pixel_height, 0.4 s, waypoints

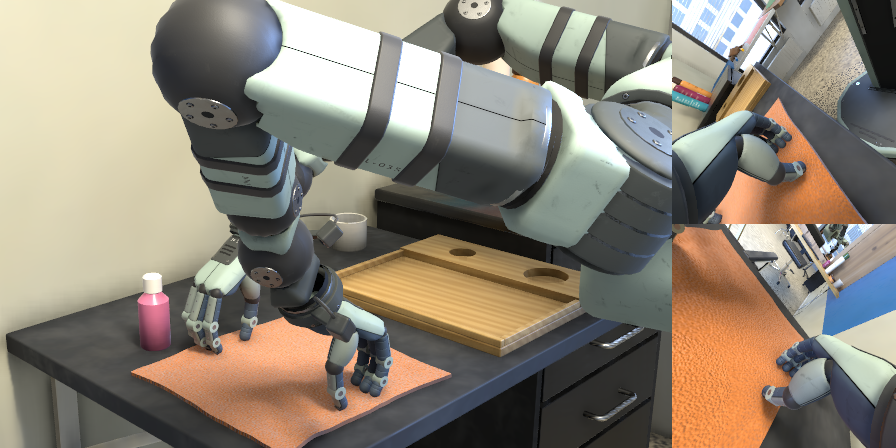R -122 452 1041, 0 100 1, -71 0 -71, 32, tips 12 17 104, 18 62 105, 3 62 105, -10 62 102. L 24 453 905, 0 100 1, -71 1 -71, 32, tips 13 -17 104, 18 -62 105, 4 -61 105, -10 -62 102. Base. Camera 467, 0 29 96, 100 0 0

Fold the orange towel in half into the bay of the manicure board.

R230341009500500500501t501500500i500500500m500499501r500501500 L356395010500500501501t500500500i500500500m500500500r500500500 B500500500
